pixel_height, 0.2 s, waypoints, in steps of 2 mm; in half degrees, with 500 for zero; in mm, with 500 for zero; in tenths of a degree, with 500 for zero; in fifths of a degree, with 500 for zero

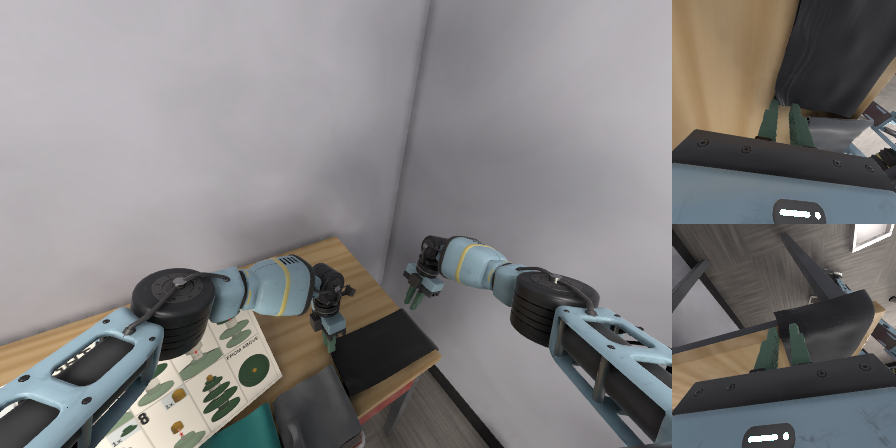R 245 628 458, -27 94 -23, 47 -8 -88, 16. L -19 628 326, 3 97 -24, 47 -23 -85, 16. Base. Head -6 34. Camera 1451, 0 57 82, 100 0 0

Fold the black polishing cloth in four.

R409301411500500499508 L328342412500500500510 B500500500
